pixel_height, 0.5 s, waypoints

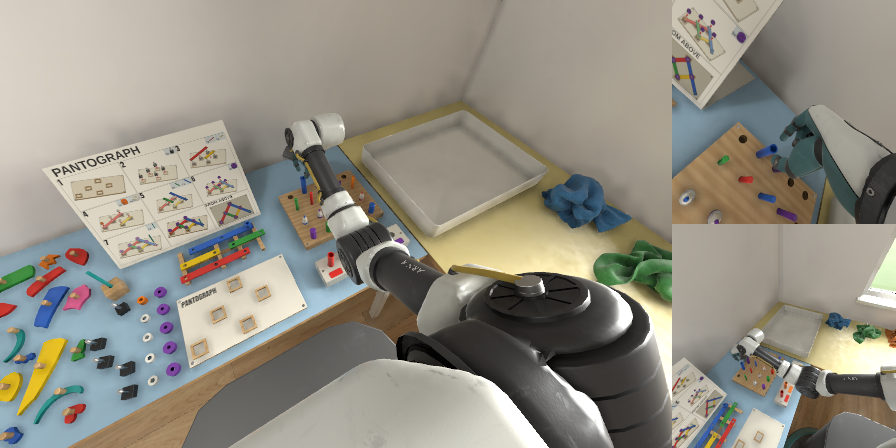R -97 578 604, -1 100 -1, -65 0 76, 14, tips 15 27 125, 16 68 126, 7 44 74, -10 40 66, -22 39 60. Base. Head -29 54. Camera 702, 1 82 57, 100 -1 0

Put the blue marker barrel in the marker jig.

R301171111501504499499t500500500i500500500m500500499r500500500l501500499 B500501500 E500500
